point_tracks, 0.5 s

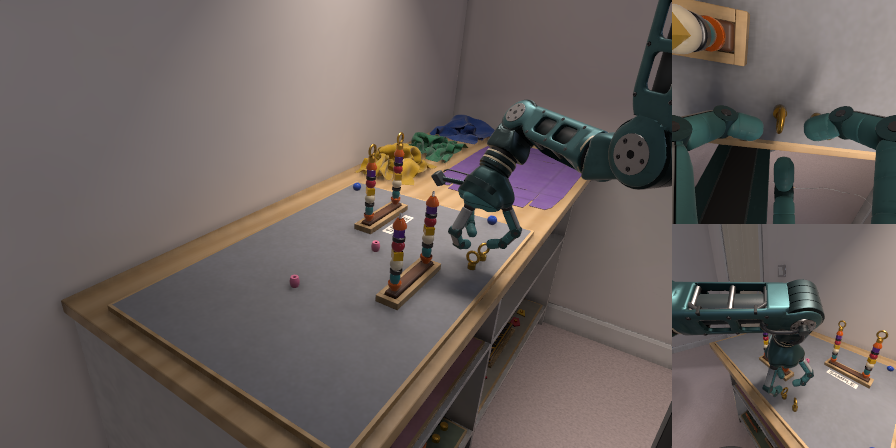R 272 39 937, -3 87 50, 84 -25 49, 38, tips 0 -28 136, 24 14 137, -24 14 137. Base. Camera 510, 2 -90 -44
0: (486.3, 187.3, 0.877)
1: (464.2, 247.2, 0.922)
2: (485.0, 239.0, 0.951)
3: (0.000, -0.028, 0.136)
4: (0.024, 0.014, 0.137)
5: (-0.024, 0.014, 0.137)
base: (0.000, 0.000, 0.000)

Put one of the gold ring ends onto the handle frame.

0: (483.6, 199.0, 0.886)
1: (462.2, 257.7, 0.932)
2: (482.8, 249.0, 0.960)
5: (-0.024, 0.013, 0.137)
